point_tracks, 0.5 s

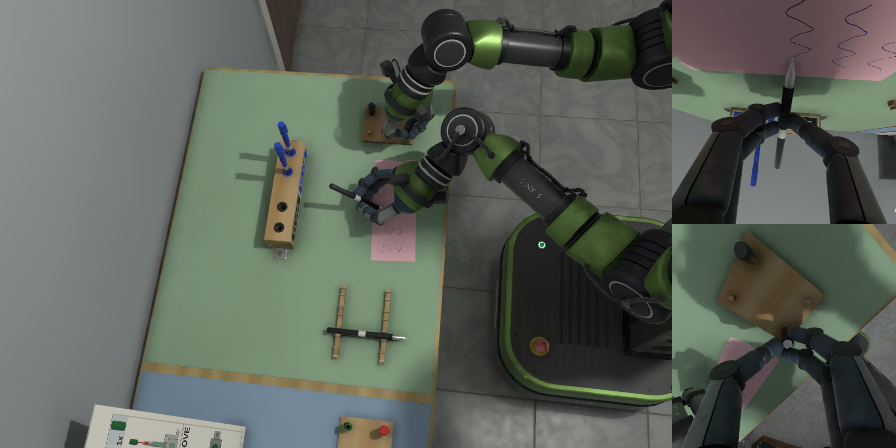R 134 -176 1229, 9 33 94, 83 -54 11, 0, tips 0 -9 144, 12 13 146, -12 3 144. L 51 -43 1179, -68 17 72, -11 94 -33, 4, tips 0 11 145, 12 -10 147, -12 -10 146. Base. Camera 1145, -9 -34 -94
0: (407.3, 96.6, 1.117)
1: (402.0, 132.3, 1.228)
2: (410.7, 126.7, 1.230)
3: (0.000, -0.009, 0.144)
4: (0.012, 0.013, 0.146)
5: (-0.012, 0.003, 0.144)
10: (414.4, 185.4, 1.093)
11: (362.8, 205.5, 1.175)
12: (364.1, 193.3, 1.183)
13: (0.000, 0.011, 0.145)
14: (0.012, -0.010, 0.147)
15: (-0.012, -0.010, 0.146)
base: (0.000, 0.000, 0.000)

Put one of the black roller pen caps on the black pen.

0: (407.4, 96.7, 1.116)
1: (402.0, 132.4, 1.228)
2: (410.8, 126.8, 1.230)
3: (0.000, -0.003, 0.142)
4: (0.012, 0.005, 0.143)
10: (405.3, 193.5, 1.072)
11: (353.8, 212.0, 1.155)
12: (355.0, 201.4, 1.161)
13: (0.000, -0.006, 0.137)
14: (0.012, 0.004, 0.142)
15: (-0.012, 0.003, 0.140)
